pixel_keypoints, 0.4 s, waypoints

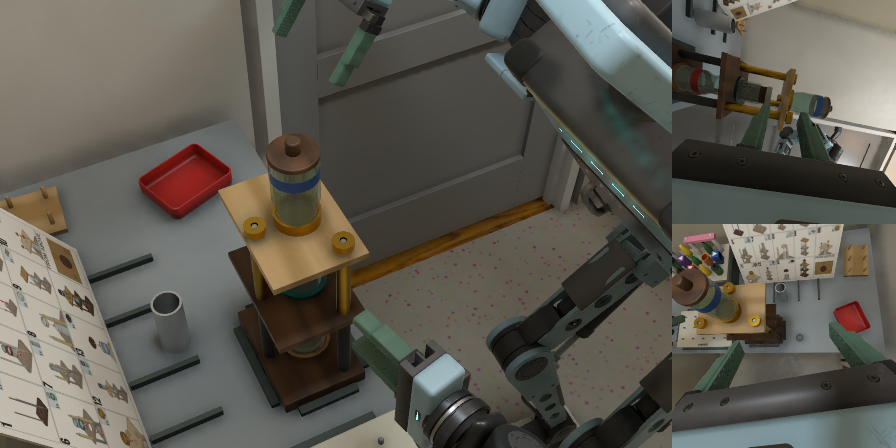R -30 -211 1077, -48 80 37, -59 -60 53, 110. L 33 120 957, -64 -58 51, 0 -66 -75, 36. Camera 1066, -1 -66 -75

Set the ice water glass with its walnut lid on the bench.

R533148459511319466456249456 L606776500530641500529685500
